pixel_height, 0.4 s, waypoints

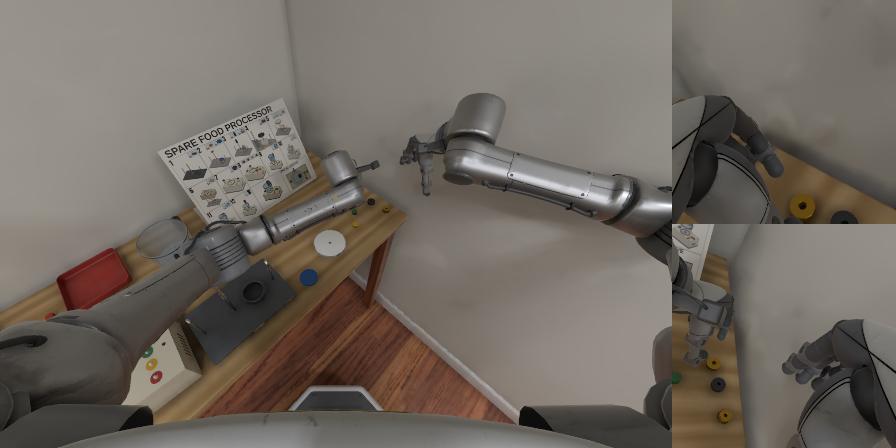R 201 443 509, 0 100 0, -20 0 98, 104, tips 9 -10 133, 25 112 135, 6 113 135, -11 113 131. L 78 600 630, 38 92 9, 19 2 -98, 23, tips 15 -24 122, 17 -78 124, 7 -47 80, -11 -43 71. Base. Head 0 52. Camera 686, 0 79 62, 100 0 0

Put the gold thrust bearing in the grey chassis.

R413174243t500500500i500500500m500500500r500500500 L359190062501498499501t500501500i500500500m500500500r500500500 B500500500
